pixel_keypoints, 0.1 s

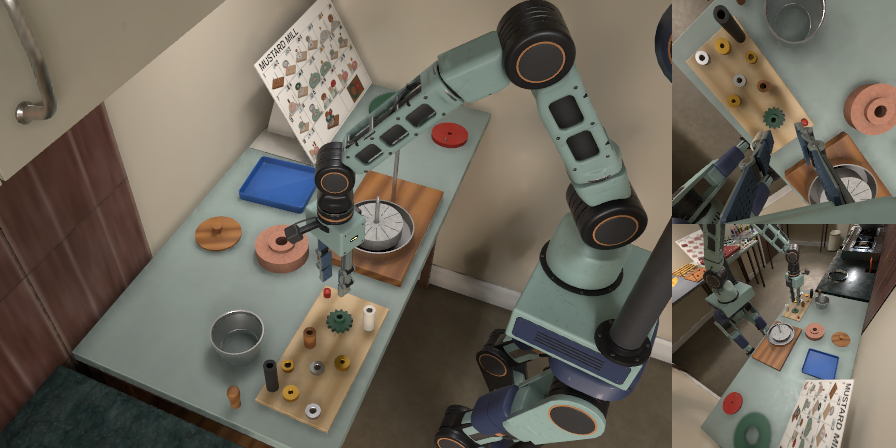R -2 105 1215, -1 69 72, -68 -53 51, 40. Base. Camera 1070, 0 -70 -72

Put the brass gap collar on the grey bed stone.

R489552476500627477479600478 B500500500
